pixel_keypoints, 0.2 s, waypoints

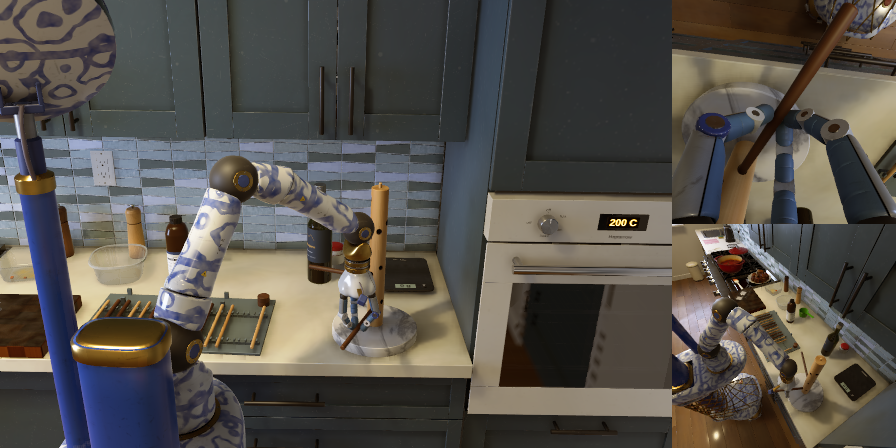R 48 241 1543, -1 92 38, -92 -16 37, 7, tips 0 -20 147, 6 4 146, -6 4 146. Base. Camera 906, 1 -92 -38

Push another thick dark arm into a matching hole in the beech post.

R521580501523647502516644501t500507497i493495495m508495495 B500500500
